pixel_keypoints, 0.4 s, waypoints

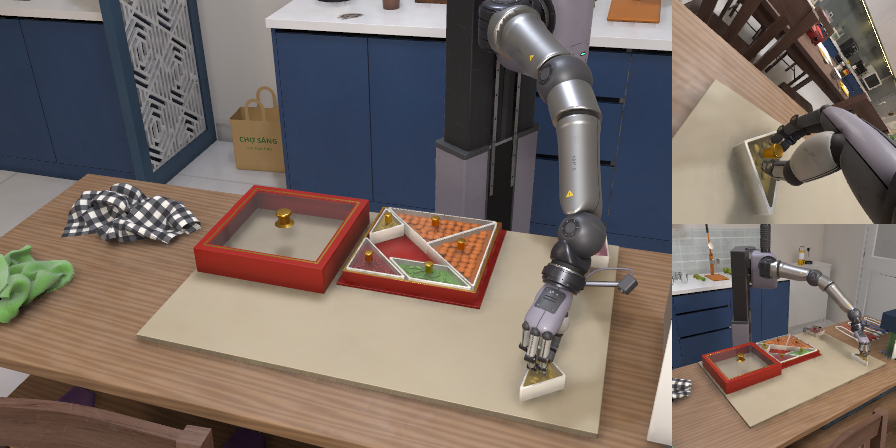R 318 210 1175, 0 89 45, -66 34 -67, 18, tips 12 22 104, 20 53 105, 5 53 105, -8 34 55. Base. Camera 852, -6 -86 -51

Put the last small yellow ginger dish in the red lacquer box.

R716604500709698496702709504t500507500i500492500m500492500r500500500 B500500500
